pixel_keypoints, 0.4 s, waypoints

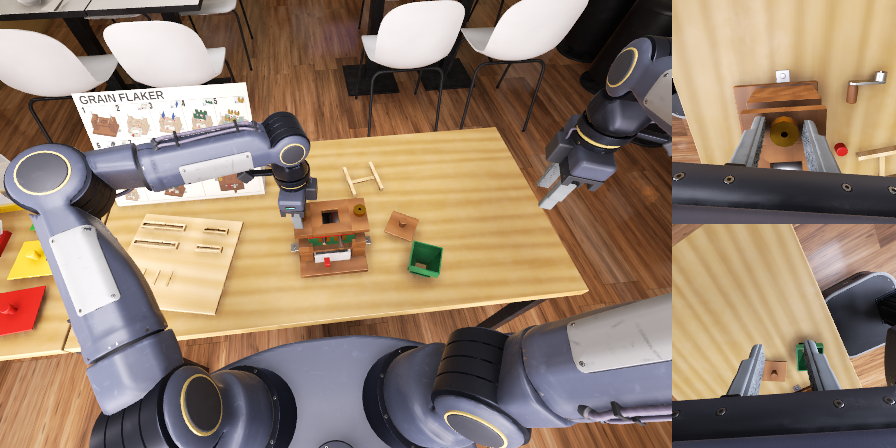R 375 -58 552, 0 54 84, -29 80 -52, 40. L -82 -20 702, 1 53 84, 4 -84 53, 38. Base. Camera 733, 0 -54 -84

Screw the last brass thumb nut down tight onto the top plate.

R755373500 L457433500454475493473495508 B500500500
